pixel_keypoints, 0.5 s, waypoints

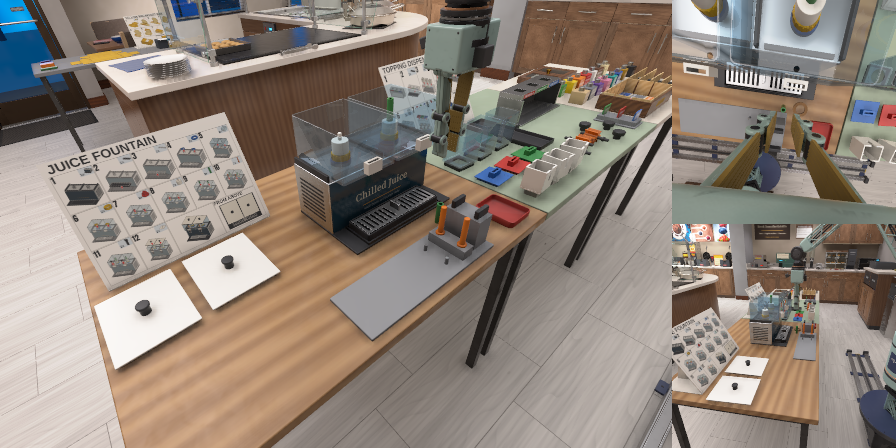R 251 -184 770, 6 79 61, 78 -42 46, 31. Base. Camera 558, -6 -79 -61

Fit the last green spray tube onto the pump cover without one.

R613368573599443567612432565 B500499500
